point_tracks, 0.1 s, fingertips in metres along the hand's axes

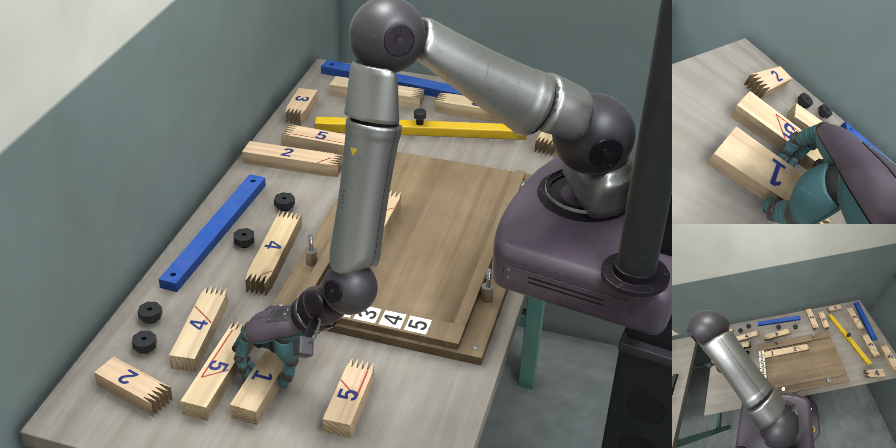R -107 228 1622, -7 79 61, -93 -27 23, 40, tips 15 18 125, 24 73 126, 6 73 126, -10 40 65, -21 39 59. Base. Camera 1148, -2 -81 -59
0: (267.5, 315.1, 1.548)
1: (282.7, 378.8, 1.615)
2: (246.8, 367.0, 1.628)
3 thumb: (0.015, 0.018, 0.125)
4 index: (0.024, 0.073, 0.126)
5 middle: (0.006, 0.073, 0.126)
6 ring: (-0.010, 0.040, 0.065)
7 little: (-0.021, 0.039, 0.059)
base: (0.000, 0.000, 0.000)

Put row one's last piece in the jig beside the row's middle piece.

0: (267.5, 315.2, 1.548)
1: (277.8, 377.3, 1.616)
2: (251.7, 368.7, 1.627)
3 thumb: (0.016, 0.034, 0.121)
4 index: (0.023, 0.066, 0.124)
5 middle: (0.006, 0.067, 0.123)
7 little: (-0.021, 0.040, 0.059)
